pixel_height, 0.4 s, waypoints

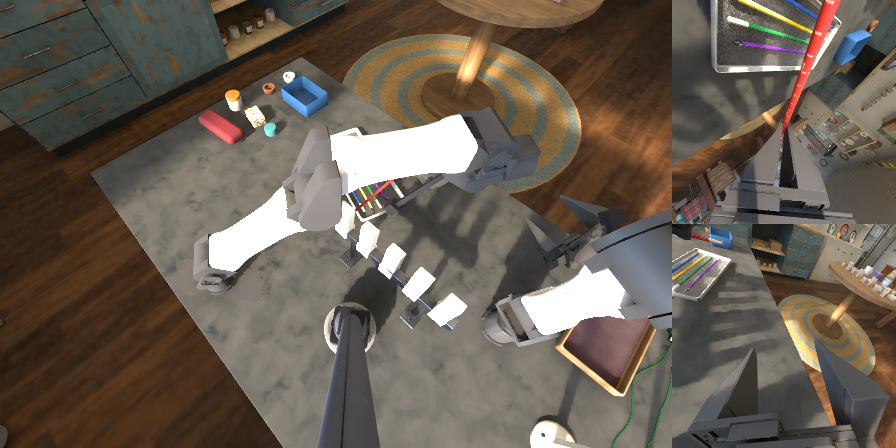R 430 505 307, -27 35 90, 77 -48 42, 75. L 163 491 417, -9 62 78, -47 -72 52, 5. Camera 627, 0 88 48, 100 0 0

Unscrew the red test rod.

R547210122 L408171118481502484532
